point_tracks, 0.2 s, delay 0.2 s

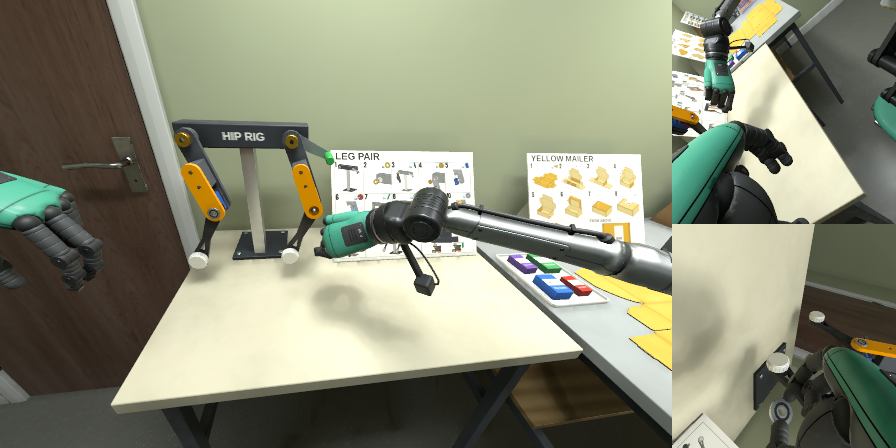R 4 42 516, -14 7 99, -95 26 -15, 10, tips 18 29 107, 18 63 108, 6 45 63, -10 42 56, -22 41 51. L -338 62 284, -3 87 48, -99 3 -13, 52, tips 15 -13 124, 24 -80 125, 6 -80 125, -10 -40 66, -22 -39 60. Base. Camera 408, 4 -88 -48
0: (347.4, 243.5, 0.398)
1: (343.6, 240.8, 0.518)
2: (330.1, 244.6, 0.514)
3: (0.018, 0.029, 0.107)
4: (0.018, 0.063, 0.108)
5: (0.006, 0.045, 0.063)
6: (-0.010, 0.042, 0.056)
7: (-0.022, 0.041, 0.051)
10: (-25.4, 177.1, 0.226)
11: (8.6, 278.5, 0.279)
12: (79.9, 274.7, 0.288)
13: (0.015, -0.013, 0.124)
14: (0.024, -0.080, 0.125)
15: (0.006, -0.080, 0.125)
16: (-0.010, -0.040, 0.066)
17: (-0.022, -0.039, 0.060)
base: (0.000, 0.000, 0.000)

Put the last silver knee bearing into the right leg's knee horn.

0: (328.1, 253.2, 0.375)
1: (325.5, 222.9, 0.486)
2: (317.0, 228.1, 0.487)
3: (0.018, 0.038, 0.102)
4: (0.020, 0.051, 0.102)
6: (-0.010, 0.042, 0.057)
10: (-25.6, 176.9, 0.225)
11: (8.3, 278.4, 0.279)
12: (80.0, 274.6, 0.288)
16: (-0.010, -0.040, 0.065)
17: (-0.021, -0.039, 0.060)
